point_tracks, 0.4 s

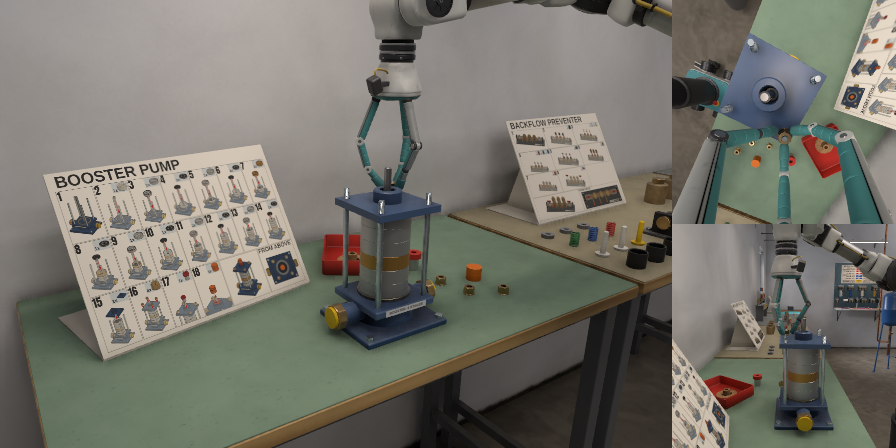R 99 -73 960, -1 95 30, -50 -27 83, 22, tips 0 -17 199, 15 9 199, -15 9 199. Camera 458, 1 -95 -31
0: (394.0, 112.1, 0.924)
1: (398.4, 184.1, 0.943)
2: (384.4, 179.2, 0.978)
3: (0.000, -0.017, 0.199)
4: (0.015, 0.009, 0.199)
5: (-0.015, 0.009, 0.199)

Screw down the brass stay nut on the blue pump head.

0: (393.9, 112.3, 0.925)
1: (404.4, 181.8, 0.961)
2: (378.3, 181.6, 0.961)
3: (0.000, -0.019, 0.199)
4: (0.017, 0.010, 0.199)
5: (-0.016, 0.010, 0.199)
